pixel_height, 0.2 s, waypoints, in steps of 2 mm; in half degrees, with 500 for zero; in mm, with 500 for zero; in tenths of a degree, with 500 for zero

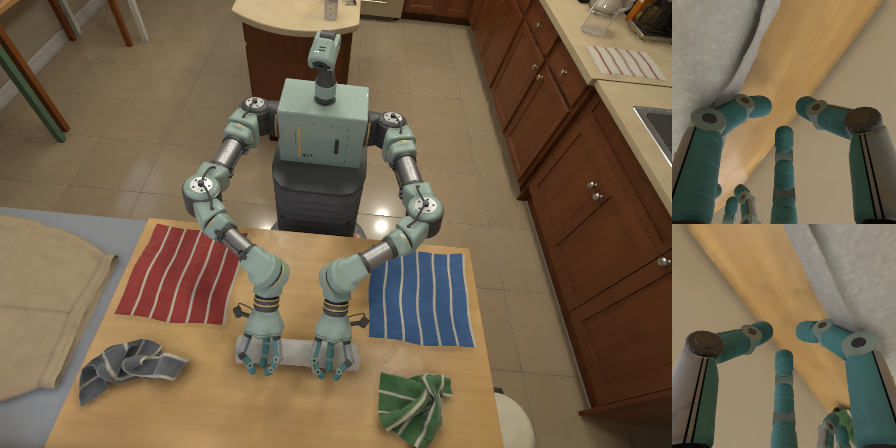R -115 922 218, -6 67 -74, 89 37 27, 24, tips 0 -20 146, 17 11 147, -17 10 147. L 49 922 211, -6 67 -74, 84 -37 -40, 25, tips 0 21 147, 18 -11 147, -17 -10 147. Base. Camera 1848, 6 82 58, 100 -7 0

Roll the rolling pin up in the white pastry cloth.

R259374461500500500503t500500500i505502501m500500500 L327378461499500500502t500500500i503498500m500500500
